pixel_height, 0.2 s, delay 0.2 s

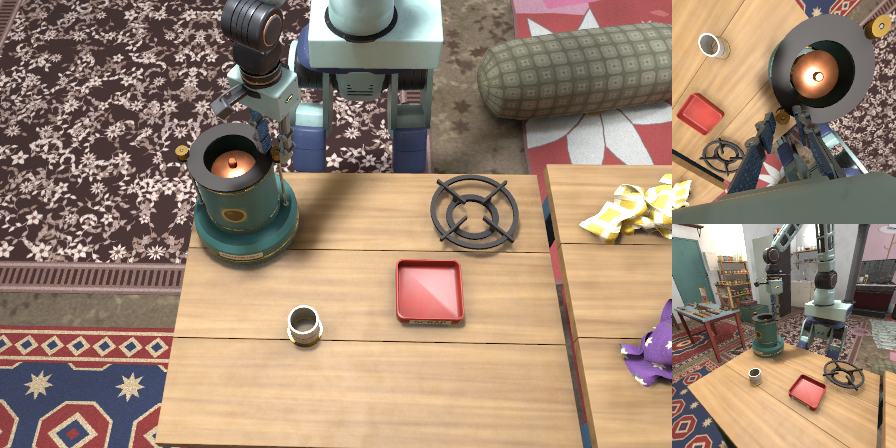R -132 868 686, 0 100 1, -85 0 53, 33. Base. Camera 1134, -2 86 52, 100 3 0

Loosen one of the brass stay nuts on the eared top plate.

R274146267500602501500 B500500500
